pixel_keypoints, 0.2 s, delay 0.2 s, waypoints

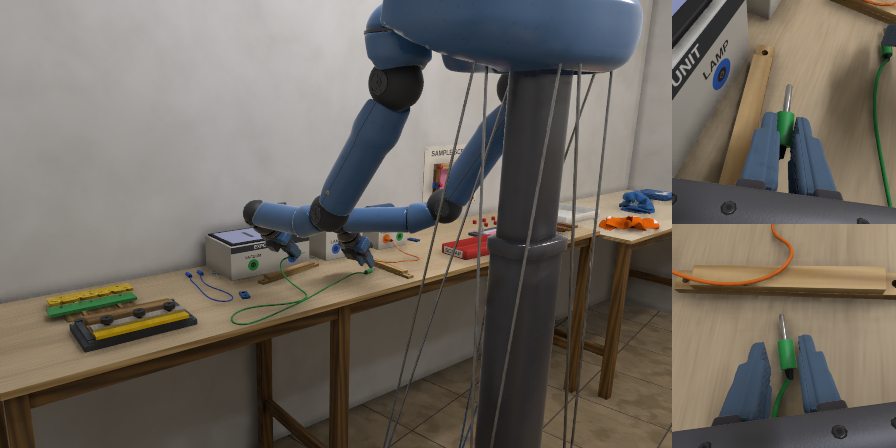R 101 125 1776, 41 61 68, 78 15 -61, 26. L -133 90 1721, 44 55 71, 78 15 -60, 14. Base. Camera 1371, 1 -97 -23

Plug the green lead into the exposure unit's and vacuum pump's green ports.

R515535504525564502534568506 L438511500459541502456540497 B500500500
